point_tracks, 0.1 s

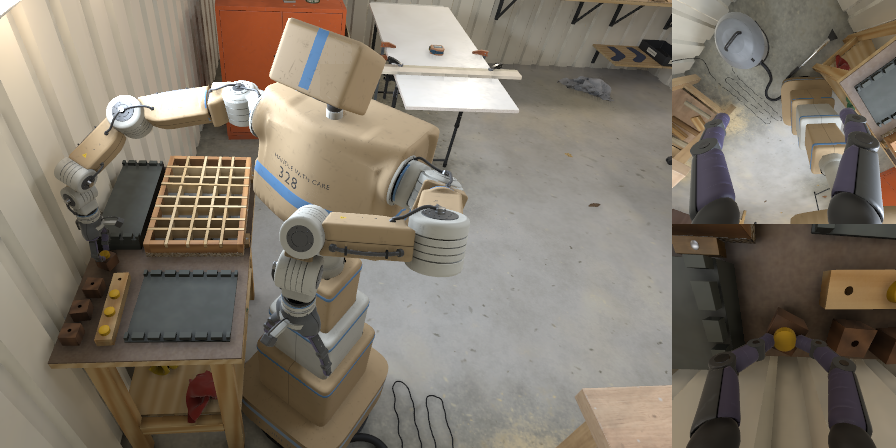R -701 86 1374, -8 72 69, 7 70 -71, 21, tips 0 -18 146, 0 20 146. L -77 244 894, -8 71 70, -81 -45 37, 126, tips 0 75 146, 0 -74 147. Base. Camera 1137, 8 -71 -69
0: (91.2, 223.0, 1.291)
1: (104.8, 246.4, 1.389)
2: (100.9, 256.6, 1.360)
3: (0.000, -0.018, 0.146)
4: (0.000, 0.020, 0.146)
10: (297.2, 312.0, 0.810)
11: (267.8, 327.3, 0.921)
12: (325.8, 368.5, 0.866)
13: (0.000, 0.075, 0.146)
14: (0.000, -0.074, 0.147)
base: (0.000, 0.000, 0.000)

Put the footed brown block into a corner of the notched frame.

0: (88.2, 214.7, 1.270)
1: (101.5, 240.8, 1.363)
2: (98.8, 247.4, 1.344)
3: (0.000, -0.006, 0.141)
4: (0.000, 0.001, 0.139)
10: (297.3, 311.8, 0.810)
11: (268.0, 327.2, 0.921)
12: (325.9, 368.4, 0.866)
